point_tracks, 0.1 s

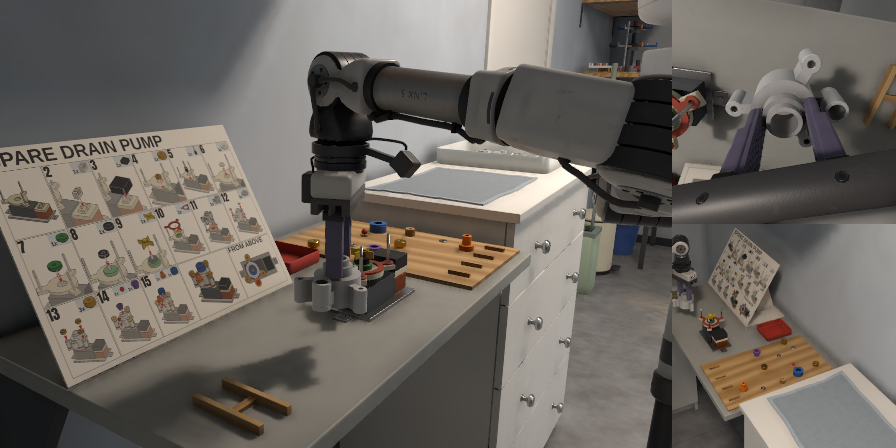R 3 48 752, -2 97 25, -20 24 -95, 37. Base. Camera 363, 1 -97 -26
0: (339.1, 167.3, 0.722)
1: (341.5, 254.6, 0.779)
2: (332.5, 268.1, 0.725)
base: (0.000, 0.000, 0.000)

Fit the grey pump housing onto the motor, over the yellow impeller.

0: (341.5, 141.6, 0.727)
1: (338.6, 230.9, 0.780)
2: (340.6, 241.1, 0.734)
